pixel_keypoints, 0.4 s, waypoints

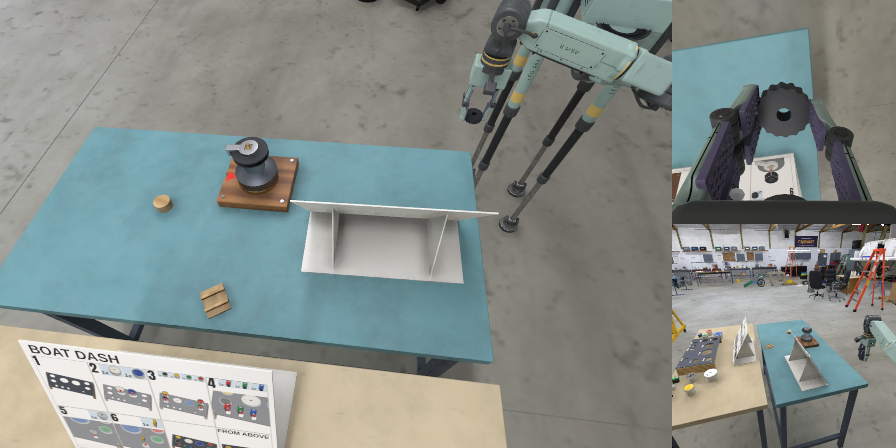R 373 -301 950, 3 53 85, 96 21 -16, 42. Base. Camera 858, -3 -53 -85

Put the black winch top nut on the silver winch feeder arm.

R652272500626330500647334501 B504470506
